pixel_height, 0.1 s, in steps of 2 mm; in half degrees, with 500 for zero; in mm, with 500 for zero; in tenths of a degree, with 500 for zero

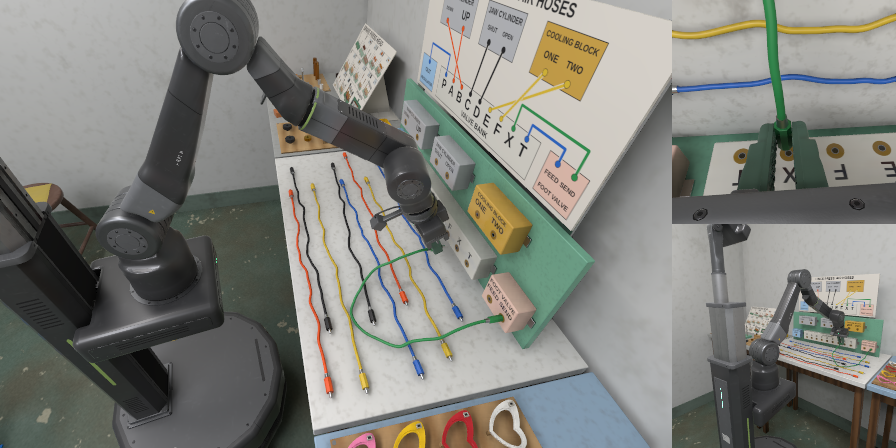R 219 553 531, 42 90 10, -24 0 97, 12. Base. Camera 1439, 0 68 74, 100 0 0

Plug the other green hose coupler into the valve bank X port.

R438248435500504499488
